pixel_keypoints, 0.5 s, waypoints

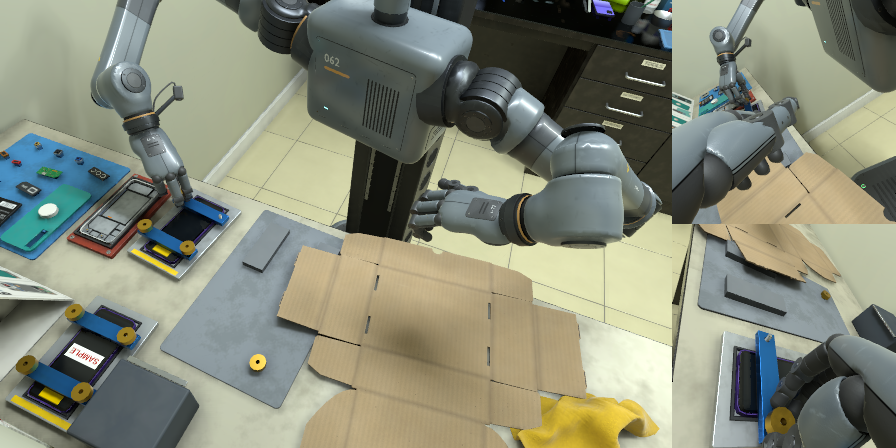R -323 -67 870, -5 63 78, 54 67 -51, 21, tips 16 28 123, 25 65 125, 6 66 125, -13 42 57. L 184 14 666, -3 44 90, 87 45 -19, 0, tips 67 -95 79, 27 -81 105, 6 -85 111, -16 -79 106. Camera 1516, 5 -64 -77

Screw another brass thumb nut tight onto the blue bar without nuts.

R327381495339438499346459493t500497500i500505500m500503500r500500501 L640456500t499500500i500500500m500500500r500500499
